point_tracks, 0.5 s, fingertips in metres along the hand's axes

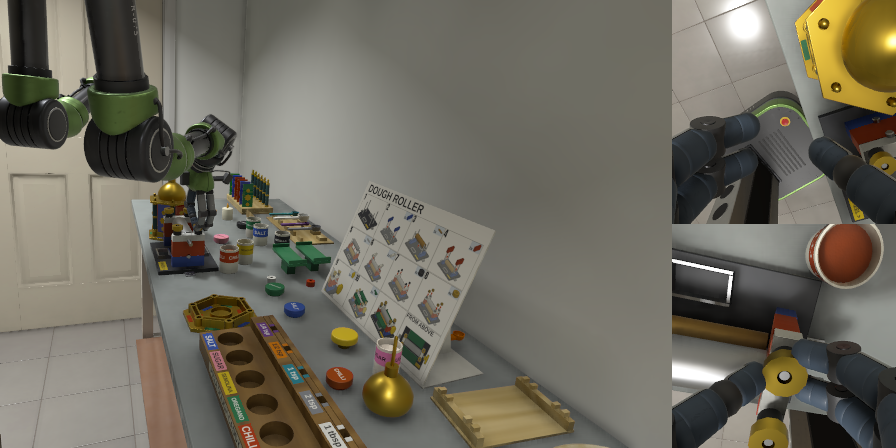R -340 1 1159, -9 96 25, 68 24 -69, 13, tips 0 -17 143, 12 13 145, -12 12 145. L -558 -151 1307, -9 96 26, 100 9 4, 28, tips 0 23 145, 12 -22 147, -12 -22 146. Base. Camera 456, 10 -96 -26
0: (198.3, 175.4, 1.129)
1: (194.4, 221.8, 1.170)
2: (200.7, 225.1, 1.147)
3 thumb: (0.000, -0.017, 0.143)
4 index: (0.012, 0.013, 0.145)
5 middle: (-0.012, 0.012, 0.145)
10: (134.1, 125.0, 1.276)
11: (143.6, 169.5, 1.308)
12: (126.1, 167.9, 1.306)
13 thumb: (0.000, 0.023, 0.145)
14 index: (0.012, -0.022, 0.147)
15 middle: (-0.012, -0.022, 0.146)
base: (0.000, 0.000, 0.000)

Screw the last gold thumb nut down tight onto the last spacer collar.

0: (198.8, 174.9, 1.128)
1: (198.4, 221.6, 1.170)
2: (197.1, 223.9, 1.150)
3 thumb: (0.000, 0.000, 0.135)
4 index: (0.012, -0.003, 0.138)
5 middle: (-0.012, -0.003, 0.138)
10: (134.3, 125.1, 1.276)
11: (143.9, 169.6, 1.308)
12: (126.2, 168.0, 1.306)
14 index: (0.012, -0.023, 0.147)
